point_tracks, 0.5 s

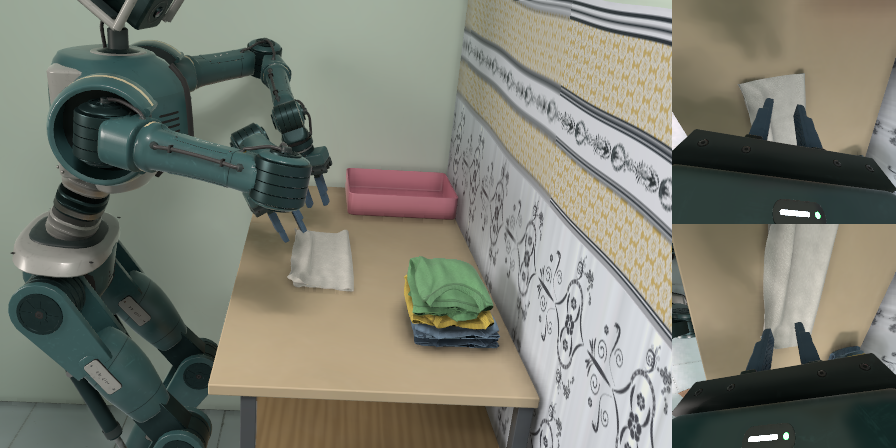R -88 14 1465, 37 82 44, 86 -48 18, 30. L -43 -54 1641, 29 85 43, 92 -12 -38, 30. Base. Camera 646, 6 -93 -37
0: (267.7, 180.4, 1.411)
1: (281.1, 236.0, 1.460)
2: (302.5, 224.0, 1.469)
10: (299.9, 152.5, 1.589)
11: (326.1, 198.1, 1.631)
12: (306.3, 200.9, 1.650)
base: (0.000, 0.000, 0.000)

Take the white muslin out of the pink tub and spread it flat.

0: (268.9, 172.2, 1.457)
1: (283.9, 227.2, 1.497)
2: (300.2, 214.9, 1.519)
10: (318.6, 150.0, 1.595)
11: (338.4, 200.0, 1.624)
12: (321.4, 198.9, 1.655)
